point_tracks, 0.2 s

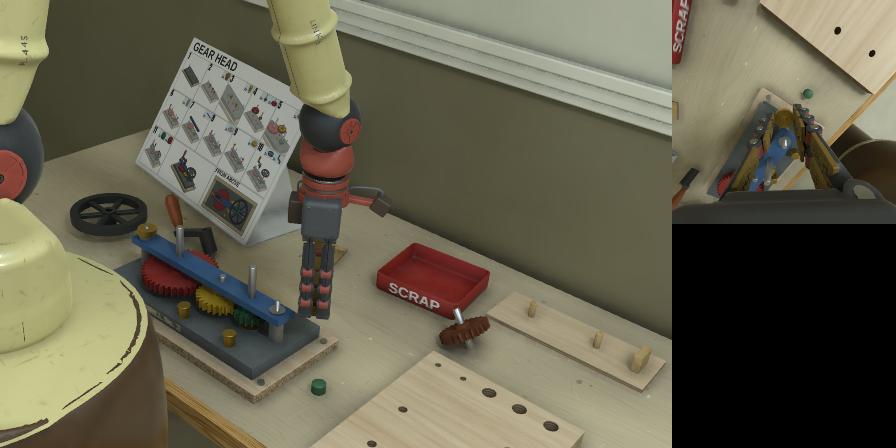R -30 108 1244, -8 87 48, -6 48 -88, 29. Base. Camera 823, 8 -87 -48
0: (320.6, 225.0, 1.186)
1: (316.0, 287.3, 1.265)
2: (313.2, 305.9, 1.222)
base: (0.000, 0.000, 0.000)

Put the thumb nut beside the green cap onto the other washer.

0: (306.8, 211.4, 1.178)
1: (300.8, 276.6, 1.253)
2: (302.2, 291.6, 1.219)
